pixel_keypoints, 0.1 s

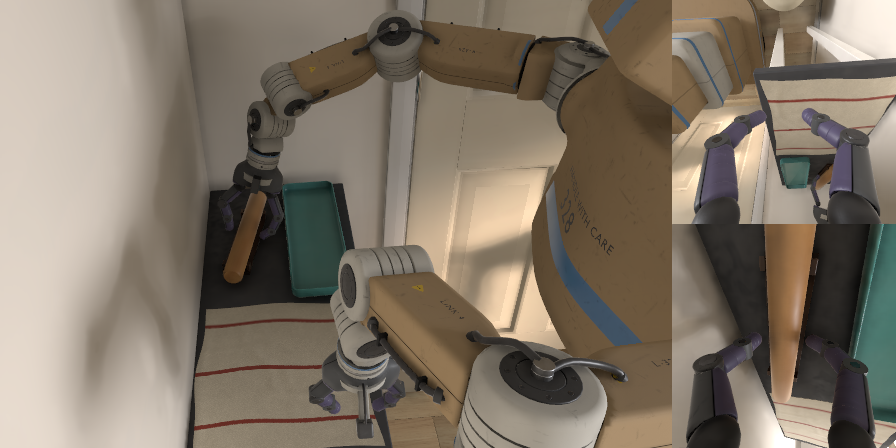R -173 8 1266, -25 83 51, 97 25 7, 52, tips 0 -35 146, 0 34 146. L 27 240 860, -2 60 80, -100 4 -6, 42, tips 0 29 146, 0 -29 147. Base. Camera 828, 0 -78 -62

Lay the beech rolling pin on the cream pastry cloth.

R423426500394498500427511500t500503500i500497500 L524711500494769500544765500t500501500i500500500 B500500500
